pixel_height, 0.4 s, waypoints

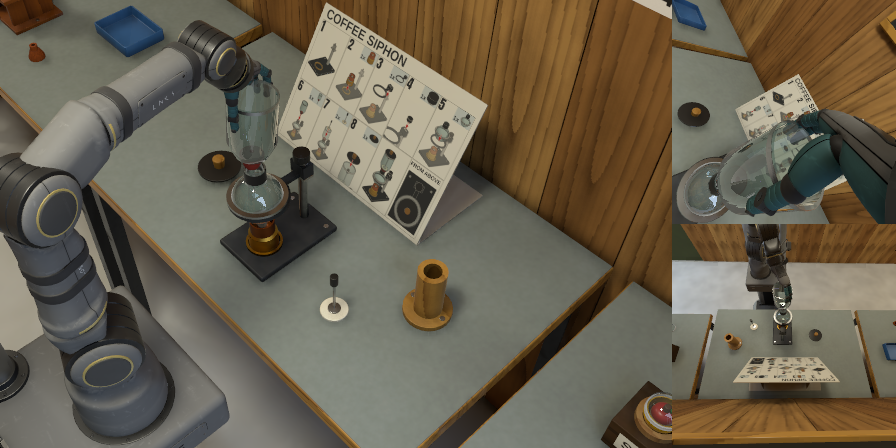R -141 830 954, 2 100 0, 37 -1 93, 80, tips 13 -6 104, 19 87 104, 2 86 105. Base. Camera 1178, 0 76 65, 100 0 0

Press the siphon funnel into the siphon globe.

R243105351503500492485t499507501i498485503m503491500 B500500500
